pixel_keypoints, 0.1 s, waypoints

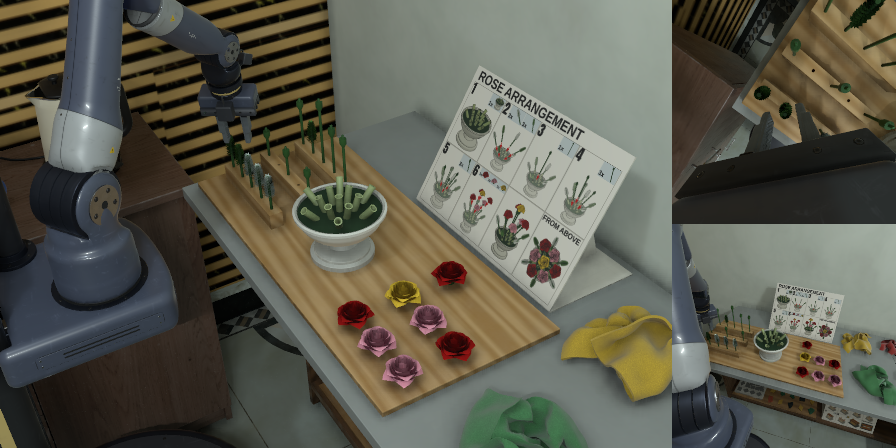R -203 -182 1775, 9 67 74, 99 2 -14, 34. Base. Camera 1841, -6 -81 -58

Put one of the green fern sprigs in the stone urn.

R393325512 B500500500
